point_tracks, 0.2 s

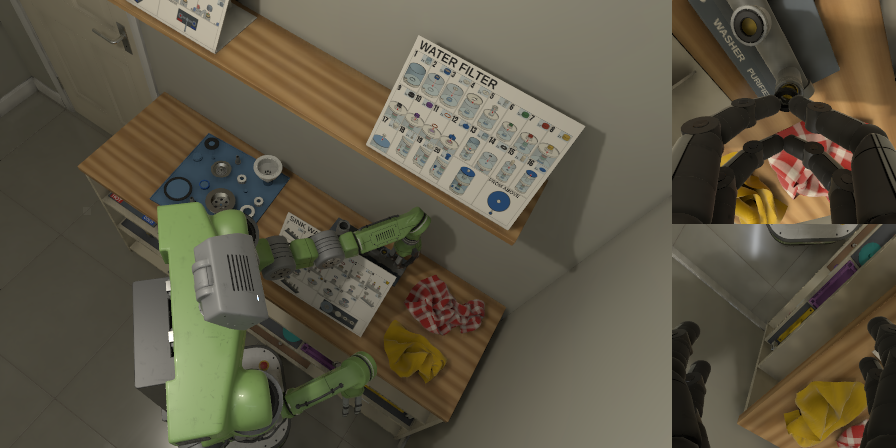R 30 494 1545, -12 46 88, -19 -88 44, 126, tips 18 -74 147, 18 74 147, -18 74 147, -18 -74 147. L 238 132 1839, -7 56 83, 89 -33 30, 6, tips 19 11 146, 18 -11 145, -18 -6 146, -18 6 146. Base. Camera 1775, 12 -46 -88
0: (350.5, 378.6, 1.440)
1: (349.8, 411.4, 1.513)
2: (340.0, 362.2, 1.577)
3: (0.018, -0.074, 0.147)
4: (0.018, 0.074, 0.147)
5: (-0.018, 0.074, 0.147)
6: (-0.018, -0.074, 0.147)
10: (407.4, 242.1, 1.740)
11: (404.1, 258.4, 1.843)
12: (398.1, 261.0, 1.835)
13: (0.019, 0.011, 0.146)
14: (0.018, -0.011, 0.145)
15: (-0.018, -0.006, 0.146)
16: (-0.018, 0.006, 0.146)
base: (0.000, 0.000, 0.000)

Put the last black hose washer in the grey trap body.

0: (350.6, 378.7, 1.440)
1: (349.8, 411.4, 1.513)
2: (340.1, 362.3, 1.577)
10: (407.6, 242.7, 1.744)
11: (404.1, 259.8, 1.845)
12: (399.2, 261.5, 1.840)
13: (0.019, 0.009, 0.145)
14: (0.018, -0.008, 0.144)
15: (-0.018, -0.003, 0.144)
16: (-0.018, 0.003, 0.144)
